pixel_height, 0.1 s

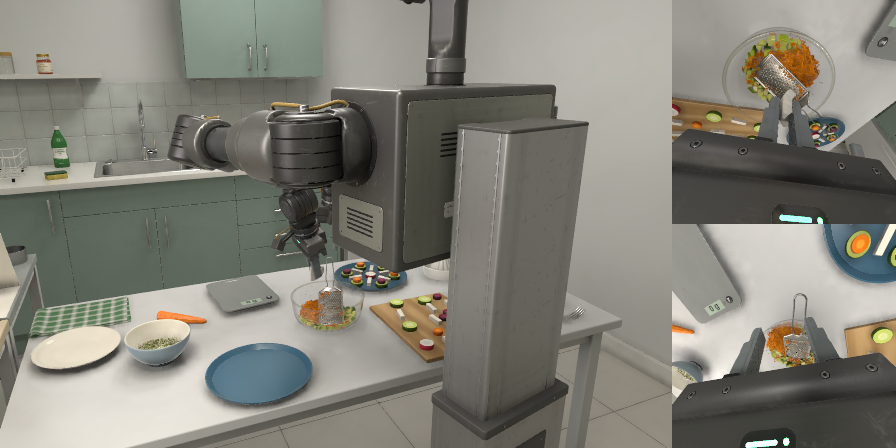R -35 488 1407, -18 98 2, 95 17 28, 52. L -58 504 1246, 16 95 26, -45 -16 88, 13. Base. Camera 665, 0 29 96, 100 1 0

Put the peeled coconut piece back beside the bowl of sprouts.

R322242184501485511502 L309266168496485489487 B500500500
